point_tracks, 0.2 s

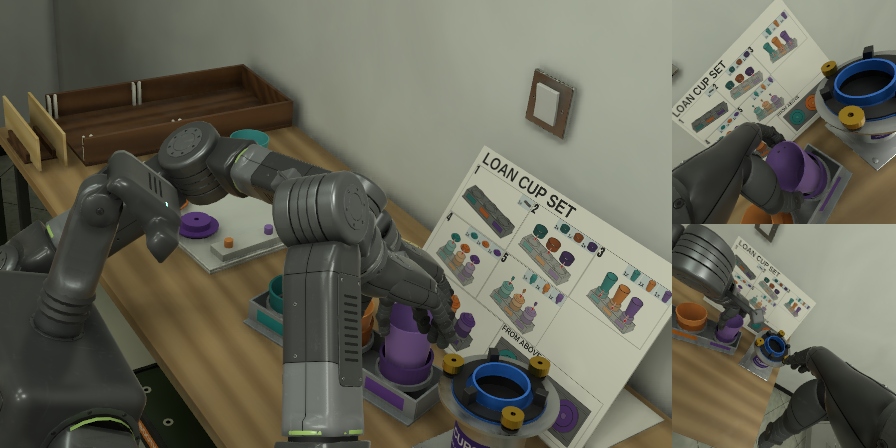R 53 127 1038, -9 85 51, 86 -19 46, 96, tips 15 -12 123, 21 106 124, 4 106 125, -13 107 122, -28 104 102. L 104 137 1332, -8 85 52, -91 15 -39, 66, tips 15 -7 124, 24 -88 126, 6 -88 125, -10 -42 56, -22 -41 51. Base. Camera 1759, 8 -85 -51
0: (396.2, 246.9, 0.976)
1: (337.3, 352.9, 1.011)
2: (426.6, 326.4, 1.065)
3: (0.015, -0.012, 0.123)
4: (0.021, 0.106, 0.124)
5: (0.004, 0.106, 0.125)
6: (-0.013, 0.107, 0.122)
7: (-0.028, 0.104, 0.102)
10: (420.6, 248.9, 1.270)
11: (382.2, 326.5, 1.315)
12: (435.9, 315.0, 1.348)
13: (0.015, -0.007, 0.124)
14: (0.024, -0.088, 0.126)
15: (0.006, -0.088, 0.125)
16: (-0.010, -0.042, 0.056)
17: (-0.022, -0.041, 0.051)
base: (0.000, 0.000, 0.000)

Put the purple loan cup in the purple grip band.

0: (395.7, 246.4, 0.976)
1: (337.1, 352.5, 1.011)
2: (426.4, 326.0, 1.064)
10: (419.0, 257.3, 1.276)
11: (385.5, 333.2, 1.324)
12: (429.8, 323.5, 1.352)
13: (0.016, -0.022, 0.123)
14: (0.023, -0.080, 0.126)
15: (0.006, -0.079, 0.124)
16: (-0.011, -0.042, 0.057)
17: (-0.021, -0.041, 0.051)
